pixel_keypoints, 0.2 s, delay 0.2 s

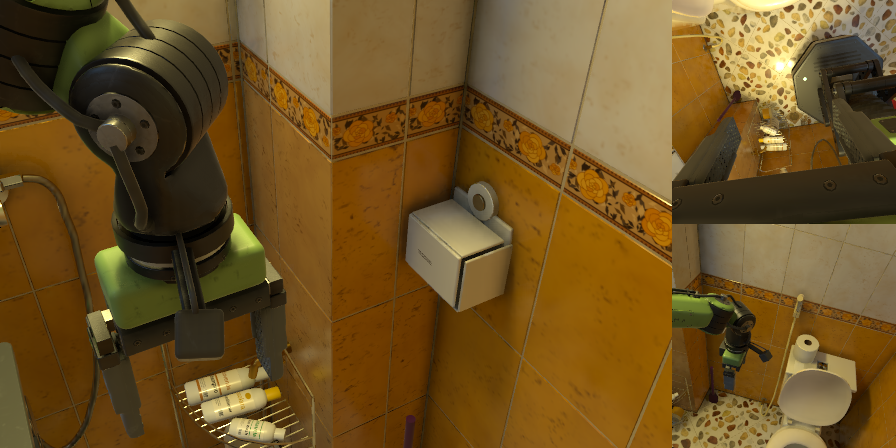R -96 114 478, 0 81 59, -88 28 -39, 94. Camera 1404, 0 -81 -59

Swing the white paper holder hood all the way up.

R354541535424698515331757553
